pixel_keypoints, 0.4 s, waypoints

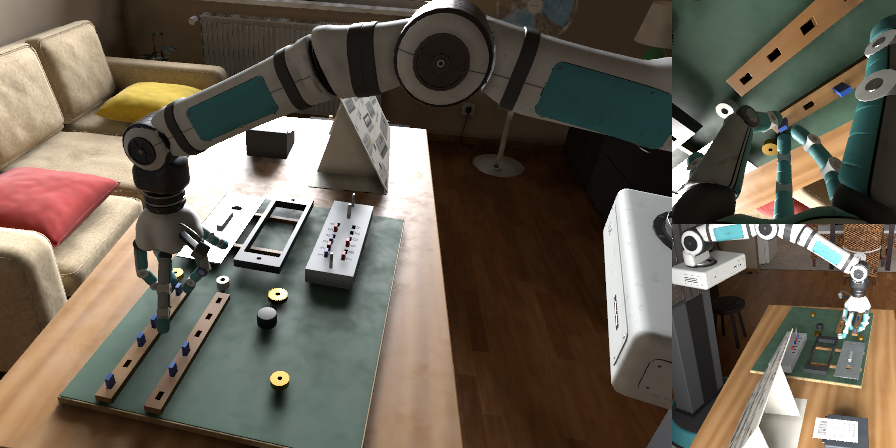R -262 98 855, -5 85 53, -98 -15 15, 19, tips 0 -17 147, 113 -36 129, 10 14 147, -10 15 146, -111 -36 131. Base. Camera 591, 5 -85 -53

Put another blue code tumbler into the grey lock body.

R332494501348589502334585499t500508500i499500501m496494500r504494500l498500498 B500500500
